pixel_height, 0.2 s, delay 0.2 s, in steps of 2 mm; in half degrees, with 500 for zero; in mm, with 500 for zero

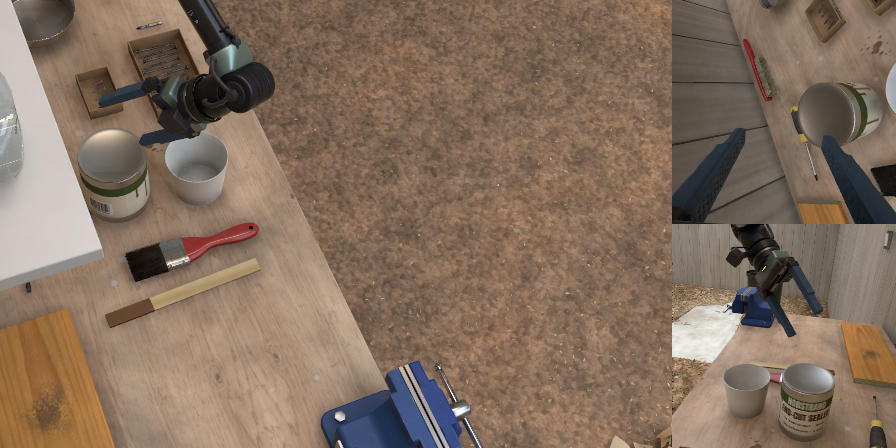R -201 1293 971, -74 64 21, 62 77 -18, 80. Camera 2405, 7 85 53, 100 -9 0

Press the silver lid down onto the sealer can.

R129117560500500500501
